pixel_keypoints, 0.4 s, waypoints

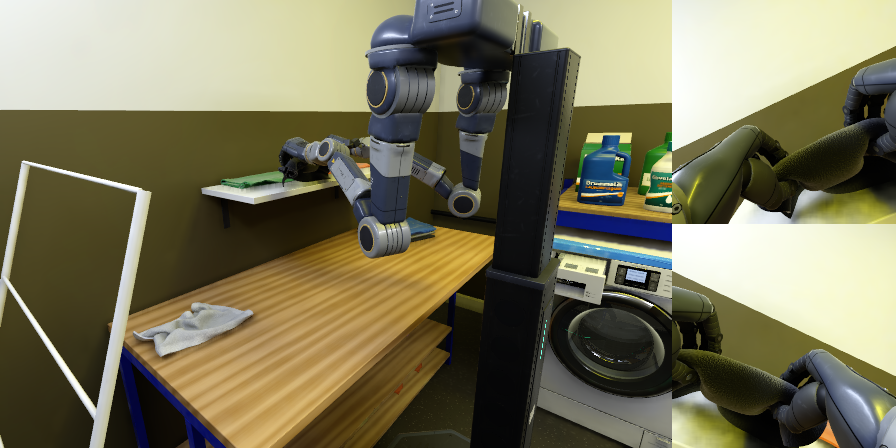R -56 -228 1243, -70 54 47, -47 -84 26, 14, tips 15 30 124, 21 59 126, 4 59 125, -12 53 122, -28 54 109. L -138 -198 1153, -38 43 82, 56 81 -17, 13, tips 15 -28 125, 21 -57 126, 4 -56 126, -13 -50 122, -27 -51 109. Base. Camera 1354, -3 -96 -28

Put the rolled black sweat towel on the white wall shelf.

R504371509482408510479400508t500502499i500499500m500499500r500501500l500501500 L465376510456414510452407508t500496499i500502499m500501499r500500500l500500500 B500500500
